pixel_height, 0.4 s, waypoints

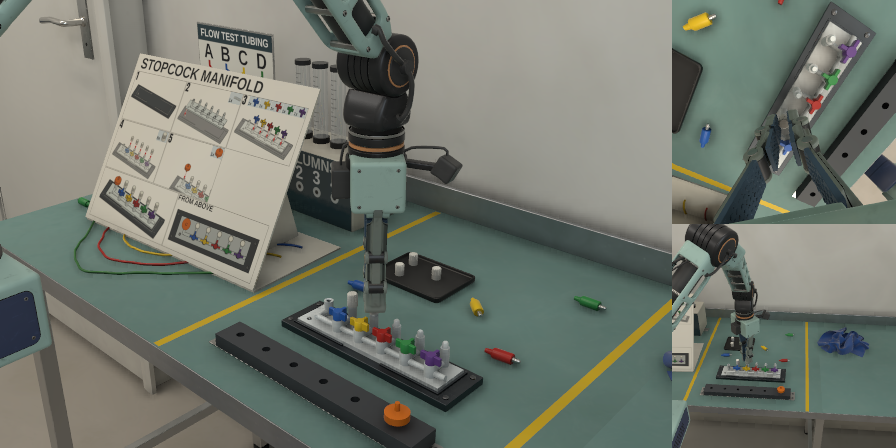R 43 448 821, 0 100 0, 1 0 -100, 12. Base. Camera 520, 0 40 92, 100 1 0

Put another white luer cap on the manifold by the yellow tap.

R374294068499602501488 B500500500
